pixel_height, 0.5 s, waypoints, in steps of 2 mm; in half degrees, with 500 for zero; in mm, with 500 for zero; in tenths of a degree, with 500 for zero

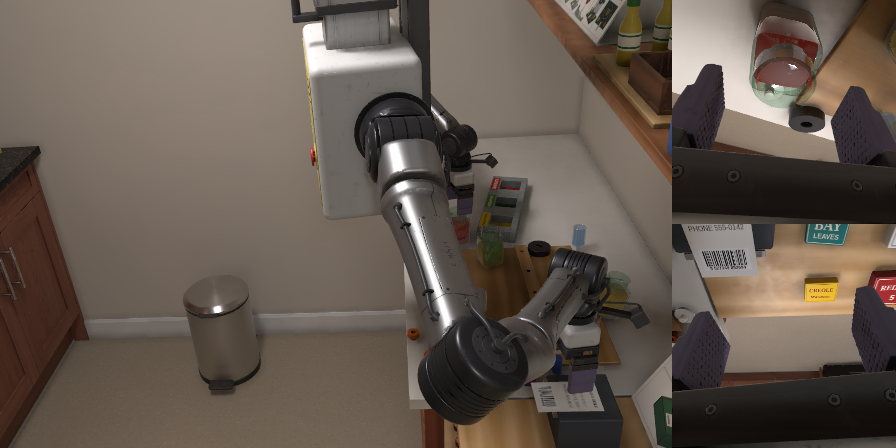R 315 795 895, 0 100 0, 8 0 -100, 94. L 250 892 1657, 0 100 0, 20 0 -98, 82. Base. Camera 1861, -4 49 87, 100 8 0

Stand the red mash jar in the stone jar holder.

R567362533 L457220456500503500500 B500500500
